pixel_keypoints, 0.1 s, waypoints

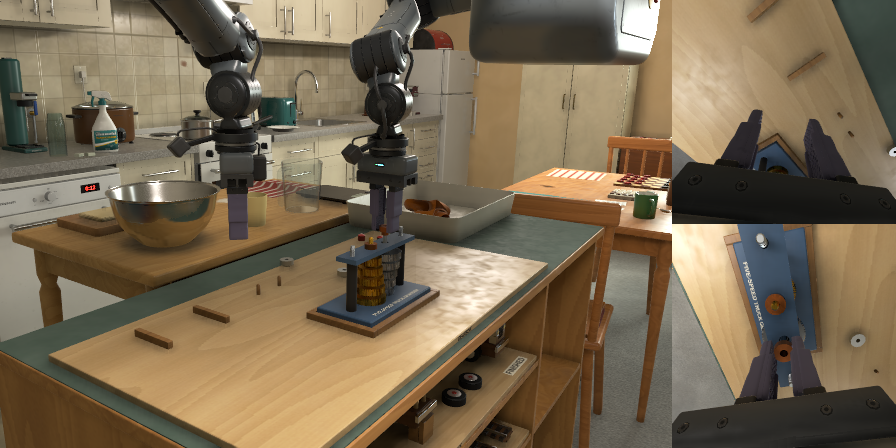R 87 -1 1078, -1 97 25, -81 -15 56, 20. L -156 5 977, -1 97 24, -17 -24 96, 48. Base. Camera 425, 1 -97 -25

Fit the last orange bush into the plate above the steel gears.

R550406503555509505541505500 L400392501402496501402511501 B500500500
